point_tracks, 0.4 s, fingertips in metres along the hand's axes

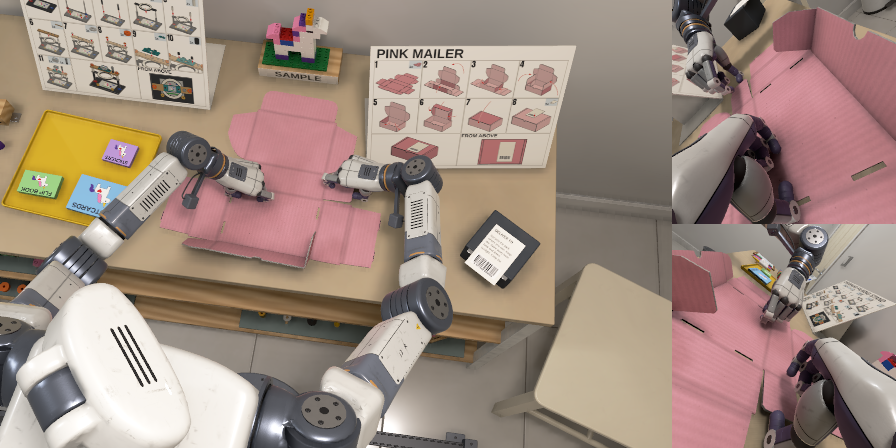R 13 -75 1430, -34 24 91, -90 -38 -23, 29, tips 16 15 108, 16 74 108, 6 44 74, -10 40 66, -21 39 60. L -199 -57 1447, 0 34 94, -99 -13 4, 21, tips 14 -22 105, 17 -71 105, 6 -44 73, -10 -41 64, -22 -40 58. Base. Camera 1330, 0 -35 -94
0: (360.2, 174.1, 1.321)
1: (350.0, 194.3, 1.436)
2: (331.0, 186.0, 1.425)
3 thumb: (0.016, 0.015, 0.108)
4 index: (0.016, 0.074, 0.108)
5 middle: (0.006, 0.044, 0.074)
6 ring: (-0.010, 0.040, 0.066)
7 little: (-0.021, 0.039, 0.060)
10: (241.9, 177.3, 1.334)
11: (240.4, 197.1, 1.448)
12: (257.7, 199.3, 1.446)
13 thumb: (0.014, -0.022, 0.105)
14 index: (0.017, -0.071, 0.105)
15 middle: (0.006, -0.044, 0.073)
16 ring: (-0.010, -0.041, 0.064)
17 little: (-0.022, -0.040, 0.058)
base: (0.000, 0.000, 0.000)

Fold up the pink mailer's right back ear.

0: (343.7, 163.8, 1.297)
1: (335.4, 185.3, 1.412)
2: (318.8, 178.6, 1.404)
3 thumb: (0.018, 0.024, 0.104)
10: (241.9, 181.5, 1.353)
11: (239.8, 201.6, 1.466)
12: (258.1, 203.9, 1.464)
13 thumb: (0.016, -0.020, 0.106)
14 index: (0.016, -0.074, 0.107)
15 middle: (0.006, -0.044, 0.072)
17 little: (-0.021, -0.039, 0.058)
